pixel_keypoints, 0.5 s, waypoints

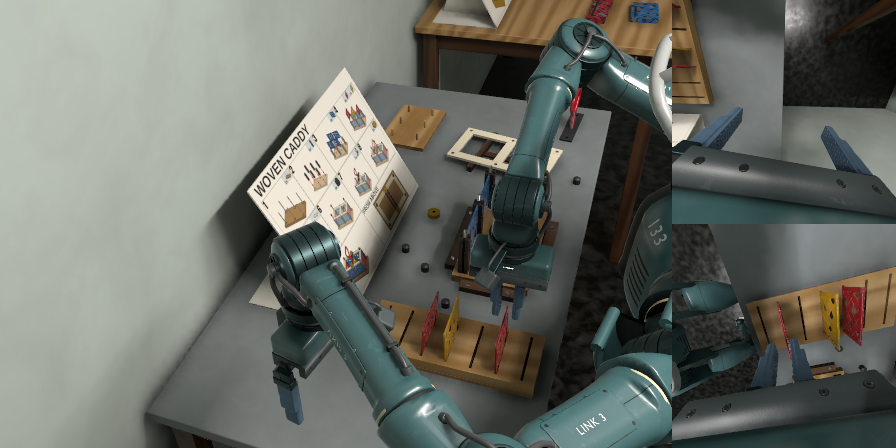R 259 127 1123, 8 76 64, -93 -18 33, 19. L -17 195 930, 8 77 63, -55 56 -62, 110. Base. Camera 954, -8 -77 -63

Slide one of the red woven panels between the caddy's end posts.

R670574524677661523653652522 L476631500
